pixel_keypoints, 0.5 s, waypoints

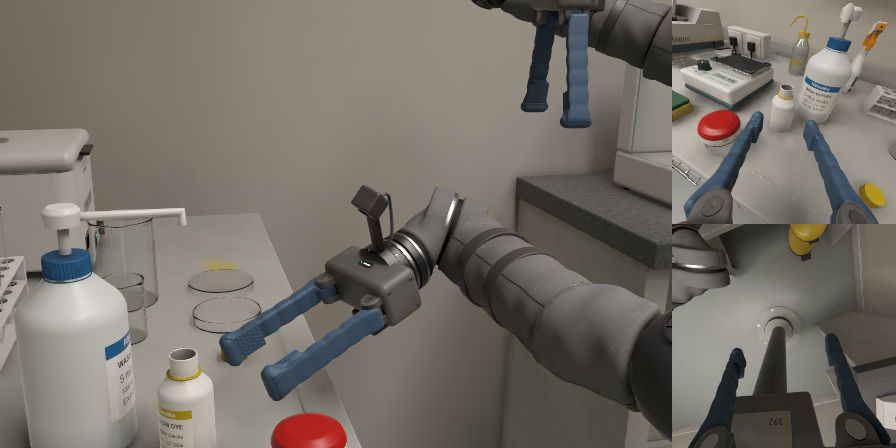R 265 -139 885, 0 96 28, -7 -28 96, 124. L -71 126 671, -77 47 -43, -57 -22 79, 65. Camera 384, 0 -96 -28

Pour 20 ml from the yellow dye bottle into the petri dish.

L514608499395686495442737497
